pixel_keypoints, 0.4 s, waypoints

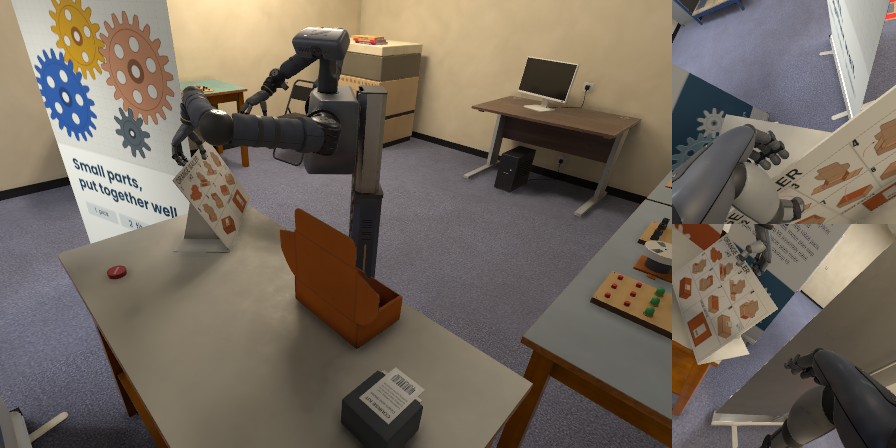R -360 -456 1765, -14 90 41, -78 15 -61, 96, tips 15 -12 123, 21 106 124, 4 106 126, -12 107 121, -28 101 104. L -505 -232 1416, 31 83 46, 95 -27 -17, 51, tips 15 -14 124, 21 -80 125, 4 -79 125, -13 -80 122, -27 -82 110. Base. Camera 1559, 3 -87 -49

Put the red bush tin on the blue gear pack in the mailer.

R420305500t500500500i500499501m500499500r500499500l499503499 L325327467351374470335381468t500500500m500500500r500500500l500500500 B500500500
